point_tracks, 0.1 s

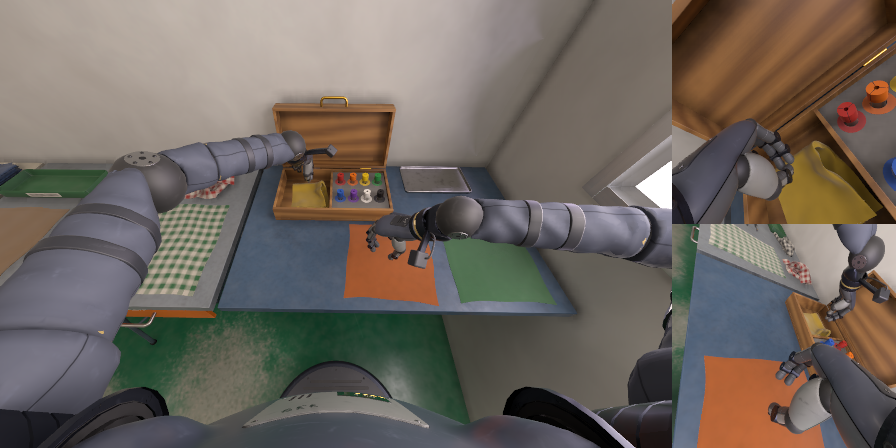R 120 68 570, 0 62 78, -78 -49 39, 32, tips 15 23 124, 24 70 126, 6 70 125, -10 40 66, -21 39 59. L -97 -158 785, 0 62 78, -2 78 -62, 0, tips 16 -43 121, 23 -56 123, 6 -56 123, -10 -40 64, -21 -39 58. Base. Head 0 52. Camera 592, 0 -62 -78
0: (391.4, 219.8, 0.476)
1: (391.0, 255.2, 0.560)
2: (373.5, 244.3, 0.580)
3: (0.015, 0.023, 0.124)
4: (0.024, 0.070, 0.126)
5: (0.006, 0.070, 0.125)
6: (-0.010, 0.040, 0.066)
7: (-0.021, 0.039, 0.059)
10: (303.6, 147.5, 0.691)
11: (307.0, 179.7, 0.779)
12: (307.5, 176.0, 0.792)
13: (0.016, -0.043, 0.121)
14: (0.023, -0.056, 0.123)
15: (0.006, -0.056, 0.123)
16: (-0.010, -0.040, 0.064)
17: (-0.021, -0.039, 0.058)
base: (0.000, 0.000, 0.000)
head: (-0.001, 0.901)

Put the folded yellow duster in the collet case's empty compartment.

0: (391.4, 219.8, 0.476)
1: (390.9, 255.2, 0.560)
2: (373.5, 244.2, 0.580)
4: (0.025, 0.069, 0.126)
10: (306.4, 150.5, 0.704)
11: (309.4, 182.7, 0.789)
12: (310.1, 177.3, 0.807)
13: (0.015, -0.033, 0.125)
14: (0.024, -0.061, 0.125)
15: (0.007, -0.061, 0.125)
16: (-0.010, -0.040, 0.066)
17: (-0.021, -0.039, 0.059)
